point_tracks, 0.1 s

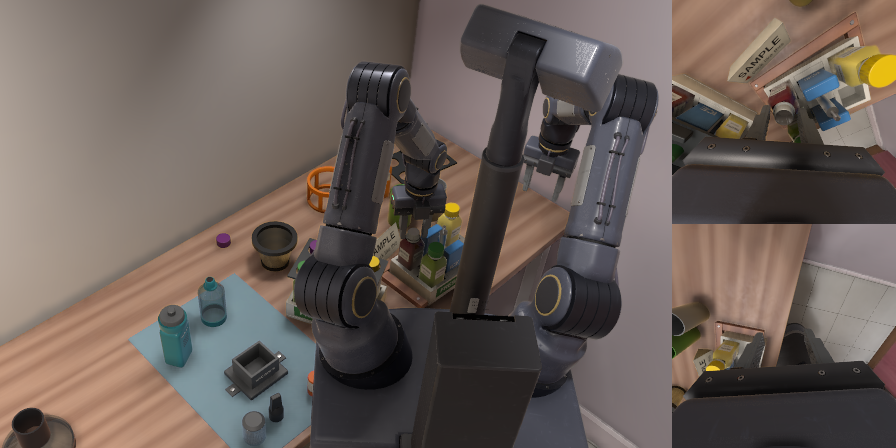R 466 -78 1760, -3 73 68, 88 35 -33, 58. L 174 17 1732, -4 73 68, 99 -6 12, 39. Base. Camera 2092, 4 -73 -68
0: (552.0, 146.8, 1.677)
1: (523.8, 183.2, 1.772)
2: (556.8, 194.5, 1.747)
10: (418.8, 190.1, 1.650)
11: (425.6, 230.1, 1.735)
12: (399.8, 231.6, 1.728)
base: (0.000, 0.000, 0.000)

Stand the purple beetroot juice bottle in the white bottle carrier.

0: (552.0, 146.8, 1.678)
1: (523.9, 183.2, 1.772)
2: (556.9, 194.5, 1.747)
10: (418.9, 189.4, 1.648)
11: (429.8, 229.2, 1.735)
12: (395.6, 231.1, 1.726)
base: (0.000, 0.000, 0.001)
